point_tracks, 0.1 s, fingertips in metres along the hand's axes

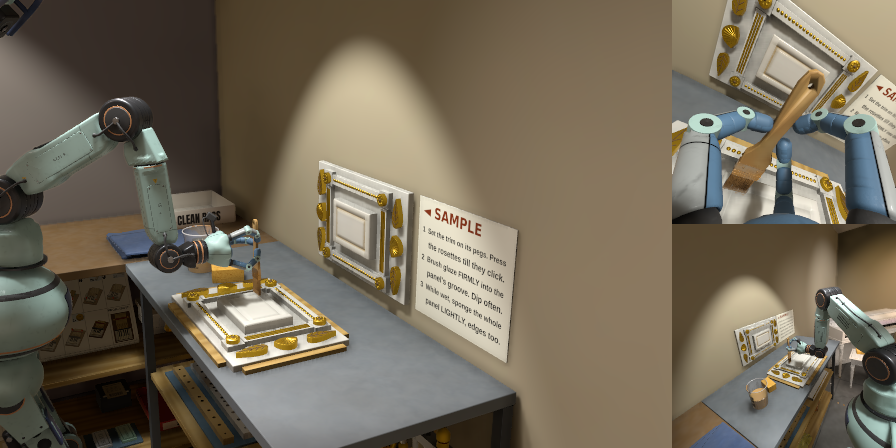R -205 53 1870, 87 -11 48, 49 24 -84, 23, tips 0 -22 132, 16 10 132, -16 9 132. Base. Camera 755, 1 -96 -27
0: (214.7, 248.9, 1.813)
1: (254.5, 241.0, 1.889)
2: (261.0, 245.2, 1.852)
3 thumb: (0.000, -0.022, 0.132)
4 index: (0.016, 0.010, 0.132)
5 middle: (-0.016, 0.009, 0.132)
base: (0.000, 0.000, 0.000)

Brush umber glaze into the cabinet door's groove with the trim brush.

0: (214.7, 249.3, 1.813)
1: (255.7, 242.1, 1.883)
2: (259.9, 244.8, 1.859)
3 thumb: (0.000, -0.017, 0.130)
4 index: (0.015, 0.006, 0.130)
5 middle: (-0.015, 0.006, 0.131)
